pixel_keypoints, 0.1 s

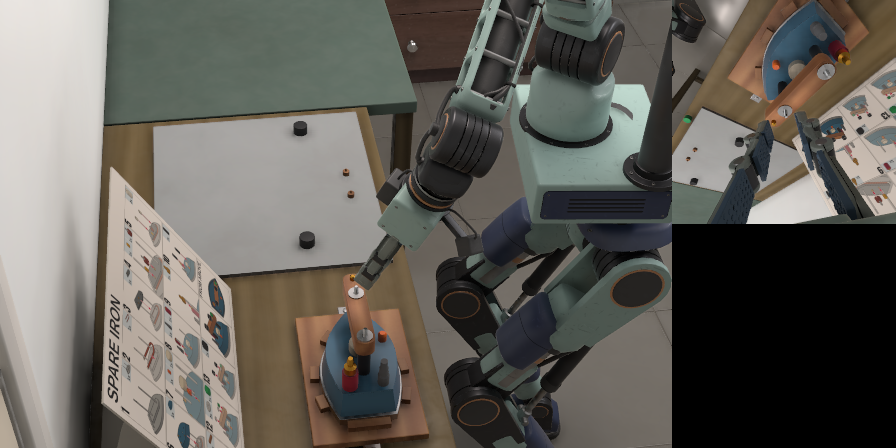R 53 56 1452, -34 53 78, -48 61 -63, 30. Base. Camera 1988, 1 -75 -66

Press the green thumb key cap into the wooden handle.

R566466538549529533535559537 B500500500
